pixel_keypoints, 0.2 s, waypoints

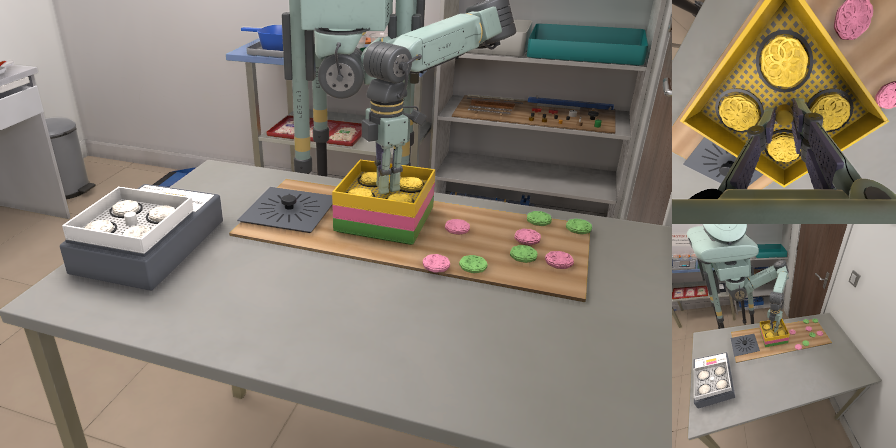R 102 -88 1290, 2 87 49, 40 44 -80, 20. Base. Camera 656, -2 -87 -49

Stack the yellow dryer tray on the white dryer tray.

R541342490536420489544430492 B500499500
